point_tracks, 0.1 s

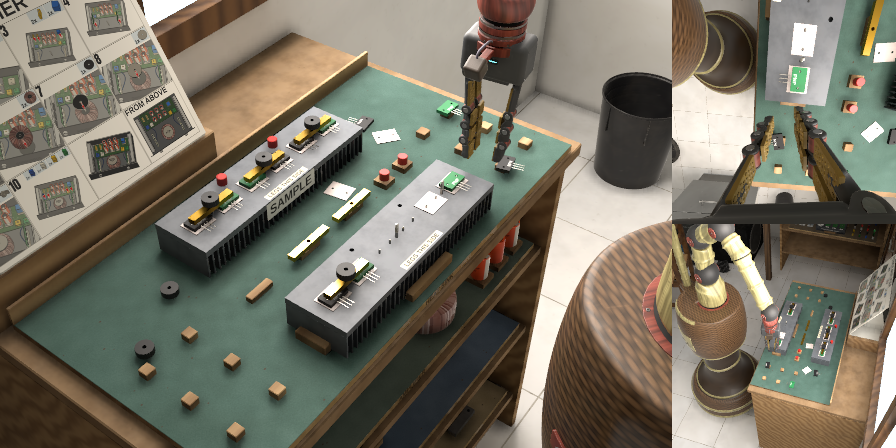R 221 -118 1301, -1 77 64, -87 -32 37, 30. Base. Camera 890, -2 -74 -67
0: (494.9, 71.3, 1.224)
1: (500.6, 147.6, 1.292)
2: (468.9, 138.0, 1.310)
base: (0.000, 0.000, 0.000)

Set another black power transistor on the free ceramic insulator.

0: (508.9, 76.5, 1.256)
1: (515.6, 148.8, 1.327)
2: (483.8, 140.6, 1.344)
